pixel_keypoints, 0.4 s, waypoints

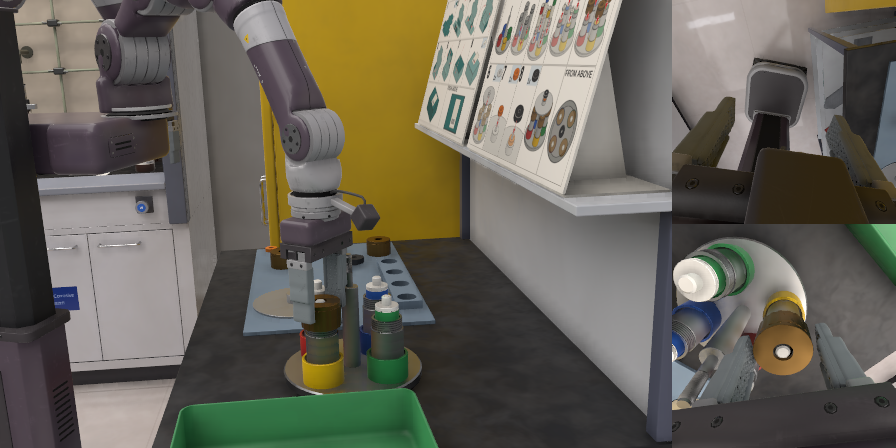R -21 107 937, 4 97 23, -56 21 -80, 60. L -420 -153 1636, 4 97 23, 96 3 -29, 94. Base. Camera 442, -4 -97 -23

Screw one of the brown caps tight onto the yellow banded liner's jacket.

R479488501486605508481636494 L314322500 B500500500
